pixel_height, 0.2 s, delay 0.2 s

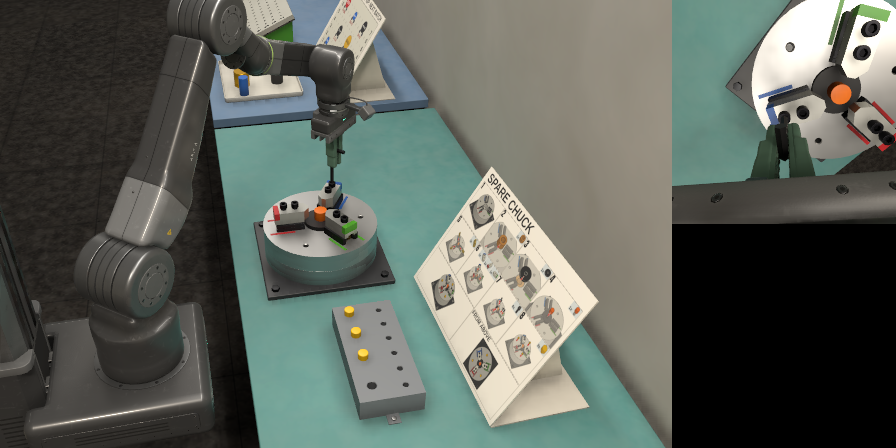R -7 844 1414, 0 100 0, -53 0 -85, 8. Base. Camera 1051, 0 59 81, 100 0 0

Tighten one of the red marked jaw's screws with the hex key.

R333151228500499500492 B500500500
